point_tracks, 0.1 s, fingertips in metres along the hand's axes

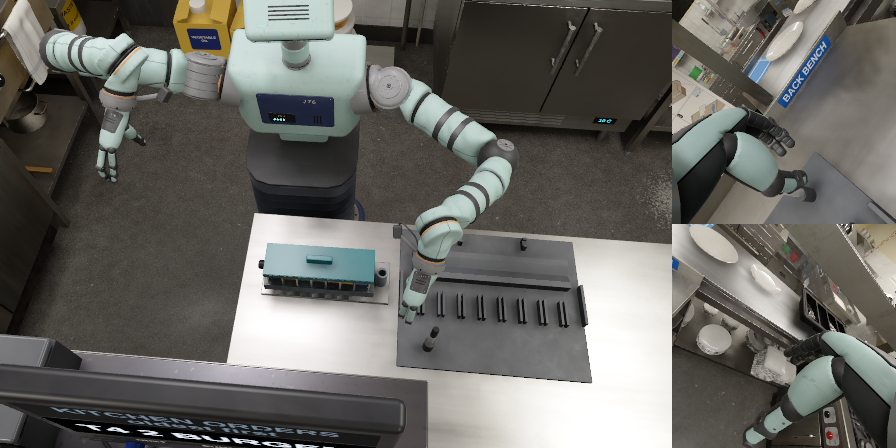R -417 -128 1095, 0 50 87, -45 78 -45, 81, tips 13 -10 103, 18 89 104, 3 90 105. L 153 173 1155, -1 49 87, 31 -83 47, 28, tips 13 -20 104, 20 -60 105, 5 -60 105. Base. Camera 1249, 0 -50 -87
0: (104.5, 119.0, 0.990)
1: (141.5, 140.9, 1.117)
2: (110.4, 177.4, 1.072)
3 thumb: (0.013, -0.010, 0.103)
4 index: (0.018, 0.089, 0.104)
5 middle: (0.003, 0.090, 0.105)
10: (415.4, 282.1, 1.051)
11: (410.4, 294.9, 1.166)
12: (404.8, 315.2, 1.144)
13 thumb: (0.013, -0.020, 0.104)
14 index: (0.020, -0.060, 0.105)
15 middle: (0.005, -0.060, 0.105)
base: (0.000, 0.000, 0.000)

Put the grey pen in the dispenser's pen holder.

0: (104.4, 119.1, 0.990)
1: (141.4, 141.0, 1.117)
2: (110.3, 177.5, 1.072)
10: (436.5, 295.7, 1.039)
11: (430.2, 307.8, 1.154)
12: (423.8, 328.3, 1.131)
13 thumb: (0.013, -0.019, 0.104)
14 index: (0.020, -0.059, 0.105)
15 middle: (0.005, -0.059, 0.105)
